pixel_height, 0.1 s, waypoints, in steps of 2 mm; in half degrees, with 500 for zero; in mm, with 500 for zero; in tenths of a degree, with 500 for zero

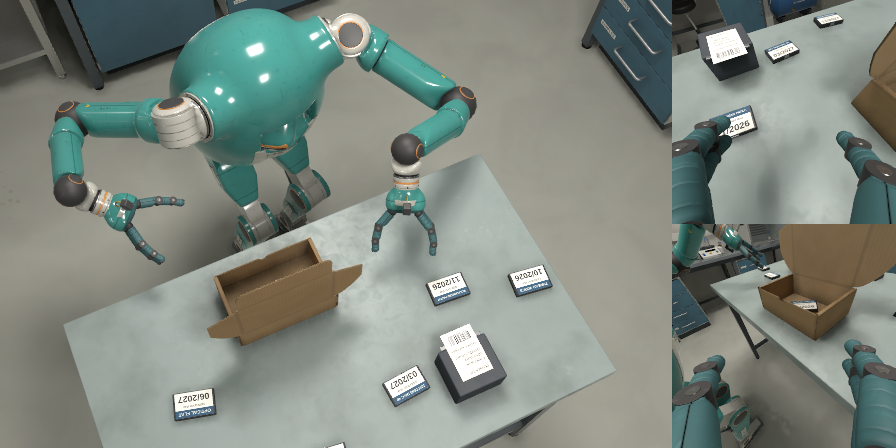R -375 1648 781, 86 47 -19, -25 7 -97, 126, tips 0 -75 146, 12 74 147, -12 74 147. L 180 1655 744, 1 71 -70, -99 8 7, 116, tips 0 67 145, 12 -66 147, -12 -66 147. Base. Camera 2620, 1 90 44, 100 -1 0

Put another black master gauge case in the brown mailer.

R167229486500500500500 L435246480497493499499t500501500i500500500m500500500 B500500500
